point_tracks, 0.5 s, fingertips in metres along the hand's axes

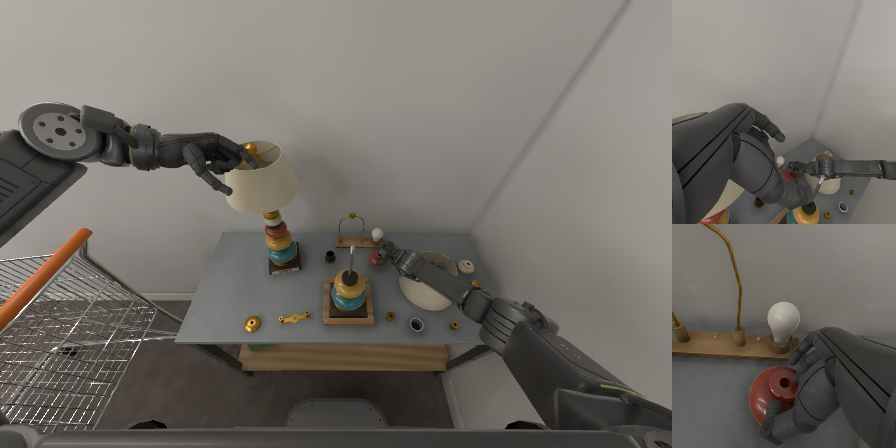R 163 119 860, -50 42 75, 36 -69 63, 30, tips 13 10 91, 13 69 91, 5 37 62, -8 34 55, -18 33 50. L -163 -83 381, 75 61 27, -40 73 -55, 39, tips 13 -4 105, 12 -74 105, 6 -36 62, -8 -34 55, -18 -33 50. Base. Head 0 48. Camera 756, 0 -67 -74
0: (399.9, 243.0, 0.770)
1: (375.7, 259.2, 0.845)
2: (378.8, 249.1, 0.876)
3 thumb: (0.013, 0.010, 0.091)
4 index: (0.013, 0.069, 0.091)
5 middle: (0.005, 0.037, 0.062)
6 ring: (-0.008, 0.034, 0.055)
7 little: (-0.018, 0.033, 0.050)
10: (172.6, 122.9, 0.349)
11: (227.5, 185.5, 0.365)
12: (249.6, 164.2, 0.397)
13 thumb: (0.013, -0.004, 0.105)
14 index: (0.012, -0.074, 0.105)
15 middle: (0.006, -0.036, 0.062)
16 ring: (-0.008, -0.034, 0.055)
17 little: (-0.018, -0.033, 0.050)
base: (0.000, 0.000, 0.000)
head: (0.001, 0.836)

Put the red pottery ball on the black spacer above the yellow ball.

0: (399.4, 244.0, 0.774)
1: (375.7, 259.2, 0.851)
2: (378.3, 250.6, 0.878)
3 thumb: (0.013, 0.015, 0.091)
4 index: (0.013, 0.064, 0.091)
5 middle: (0.005, 0.037, 0.063)
10: (172.5, 123.0, 0.348)
11: (227.4, 185.7, 0.364)
12: (249.6, 164.2, 0.397)
13 thumb: (0.013, -0.003, 0.105)
15 middle: (0.006, -0.037, 0.061)
